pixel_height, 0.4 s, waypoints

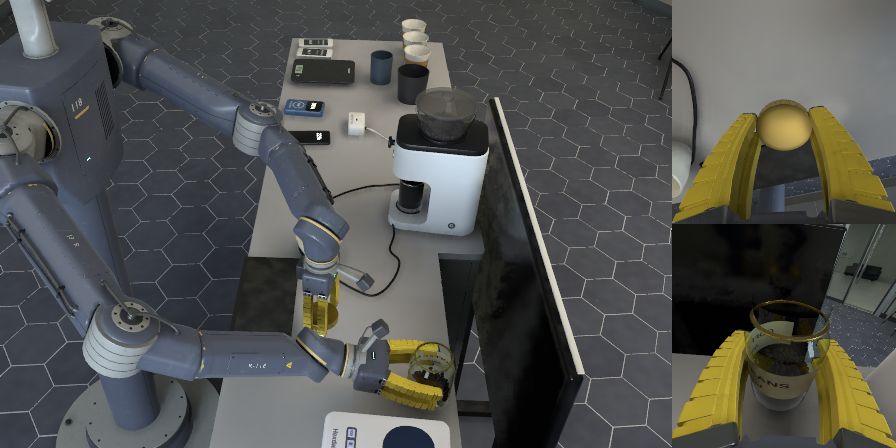R 205 1010 777, 98 19 -5, -5 0 -100, 78. L -12 1034 949, 1 100 0, -27 0 -96, 63. Camera 1090, 1 64 77, 100 -2 0

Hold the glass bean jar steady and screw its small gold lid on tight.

R405344087500487500490 L330281133500429500490
